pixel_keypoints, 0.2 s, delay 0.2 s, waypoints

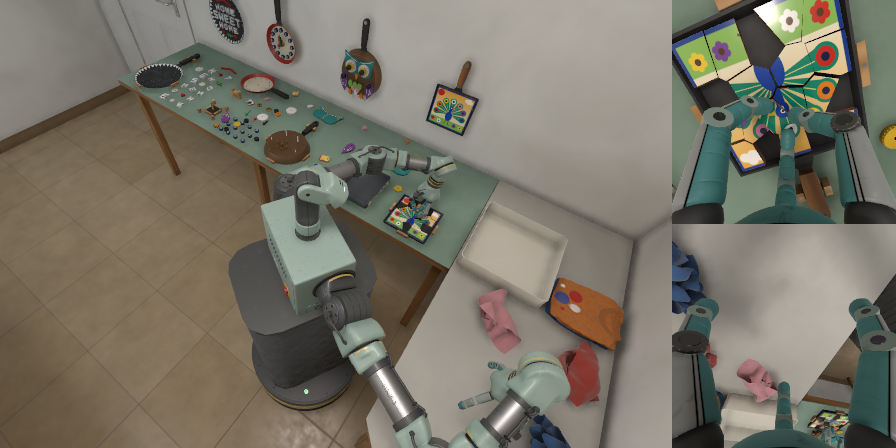R 401 446 847, -5 59 80, -68 -61 41, 142, tips 0 -82 147, 71 41 147, -71 41 147. L 356 -58 1427, -25 68 69, -89 -45 12, 27, tips 0 14 143, 24 -8 146, -23 -8 146. Base. Camera 1128, 5 -60 -80

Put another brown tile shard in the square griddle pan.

R676743500682796500627719500i500500500m500500500 L594451496577477499583482502t500500500i484503494m516503494 B500500500
